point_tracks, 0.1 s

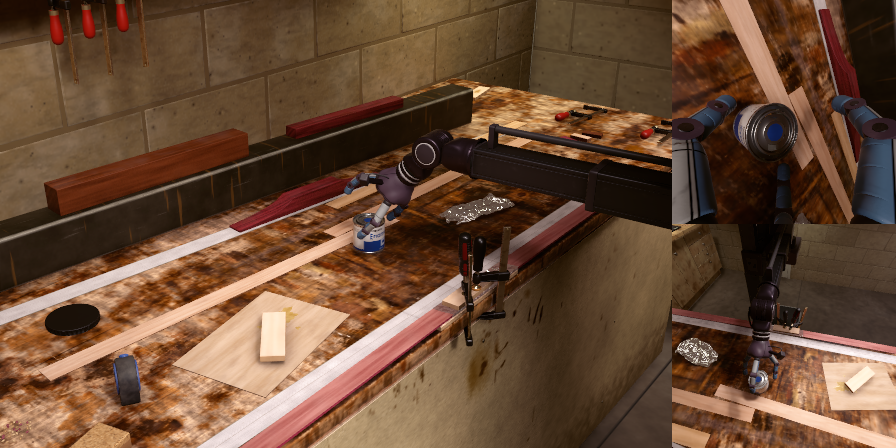R 72 -25 1834, -52 52 67, 21 -69 69, 118, tips 0 -67 147, 58 33 147, -58 33 147. Camera 841, -1 -91 -42
0: (397.6, 182.2, 1.754)
1: (361.4, 233.1, 1.787)
2: (372.4, 191.6, 1.882)
3: (0.000, -0.067, 0.147)
4: (0.058, 0.033, 0.147)
5: (-0.058, 0.033, 0.147)

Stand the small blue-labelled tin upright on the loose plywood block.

0: (397.1, 194.4, 1.766)
1: (361.5, 244.9, 1.799)
2: (372.3, 203.2, 1.895)
5: (-0.057, 0.033, 0.147)
